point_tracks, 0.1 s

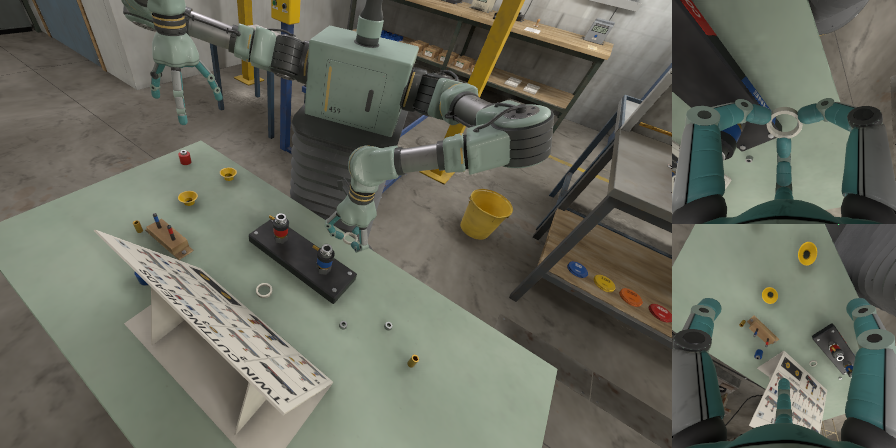R -358 -292 748, -14 69 71, 95 30 -11, 142, tips 0 -82 147, 71 41 147, -71 41 147. L 35 41 822, -14 69 71, 58 -52 62, 34, tips 0 25 132, 21 -12 132, -22 -13 131. Base. Camera 685, 13 -69 -71
0: (173.7, 45.8, 0.663)
1: (155.2, 92.1, 0.757)
2: (215.8, 109.5, 0.739)
3: (0.000, -0.082, 0.147)
4: (0.071, 0.041, 0.147)
5: (-0.071, 0.041, 0.147)
10: (357.1, 205.4, 0.737)
11: (353.9, 233.2, 0.838)
12: (342.6, 244.5, 0.805)
13: (0.000, 0.025, 0.132)
14: (0.021, -0.012, 0.132)
15: (-0.022, -0.013, 0.131)
base: (0.000, 0.000, 0.000)

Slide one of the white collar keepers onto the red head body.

0: (173.6, 45.8, 0.664)
1: (155.0, 92.1, 0.758)
2: (215.7, 109.6, 0.740)
10: (337.4, 190.4, 0.714)
11: (334.9, 222.3, 0.812)
12: (325.9, 230.4, 0.787)
13: (0.000, 0.020, 0.130)
14: (0.013, -0.008, 0.128)
15: (-0.014, -0.008, 0.128)
